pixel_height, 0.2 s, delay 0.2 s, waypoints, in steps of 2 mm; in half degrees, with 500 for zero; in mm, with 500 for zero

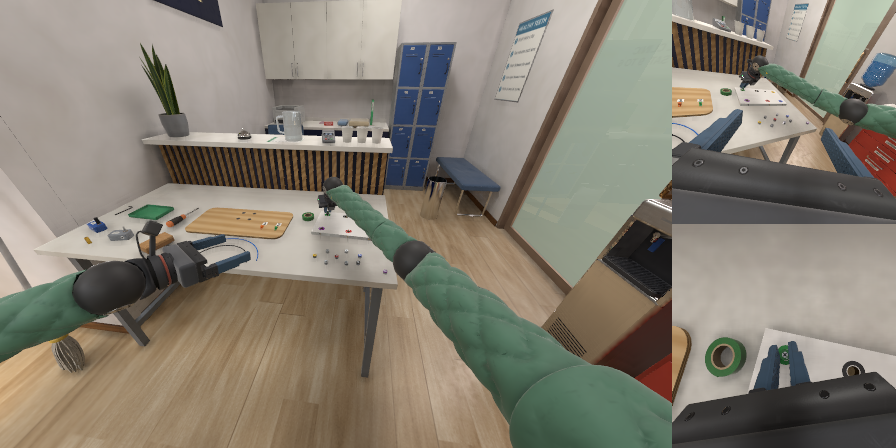R -40 549 1015, -14 83 54, 97 0 25, 14. L -247 331 422, 65 16 74, 75 -7 -65, 110. Camera 1394, 0 53 85, 100 0 0

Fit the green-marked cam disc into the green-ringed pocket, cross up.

R327209422500500500486 L231247531500500500500
